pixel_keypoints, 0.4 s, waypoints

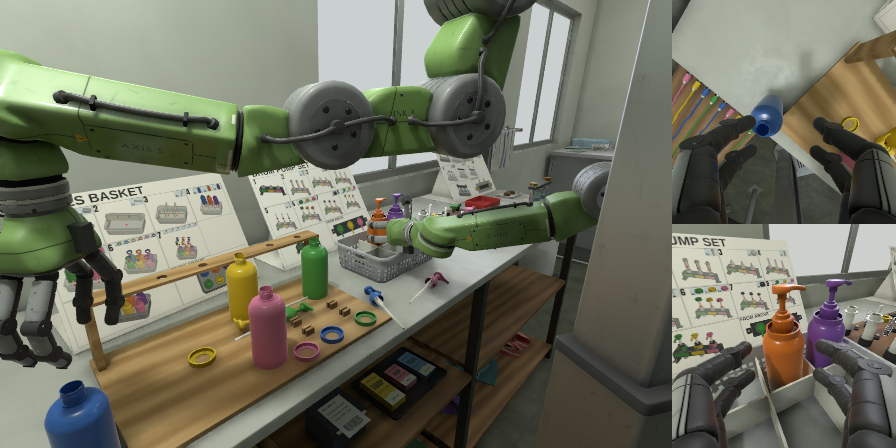R 138 13 1012, -31 -5 95, 95 -10 30, 69, tips 18 -42 146, 18 42 146, -18 42 146, -18 -43 147. L -304 126 422, 1 95 31, 7 -31 95, 62, tips 18 39 147, 18 -39 146, -18 -39 147, -18 39 147. Base. Camera 1276, 0 -95 -31

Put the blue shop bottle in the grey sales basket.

R570511500533508499564503501t500500500i500501500m500500500r500500500 L205574441258684455200768433t500499500i500500500m500499500r500500500 B500500500
